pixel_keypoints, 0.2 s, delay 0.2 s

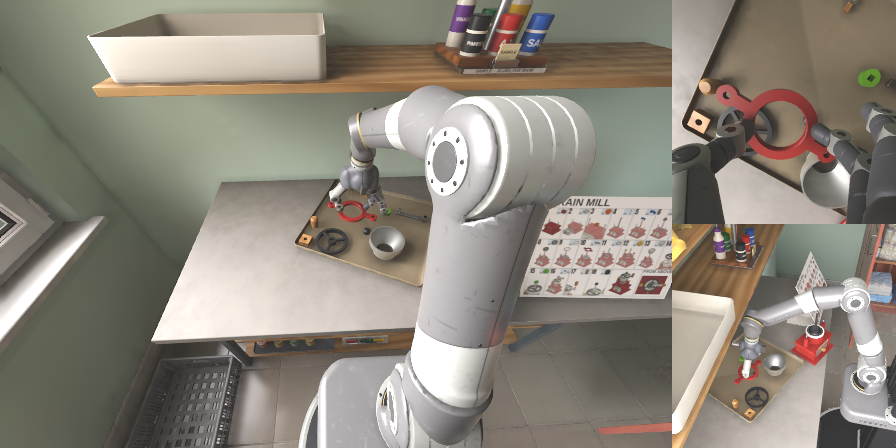R 60 -62 799, -6 58 81, 99 -7 12, 66, tips 0 -46 176, 30 95 176, 0 43 178, -30 96 176. Base. Camera 1503, 0 -68 -73

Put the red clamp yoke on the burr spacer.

R551423387529468402552467401t500521496i500500500m500469492r500498501 B500500500
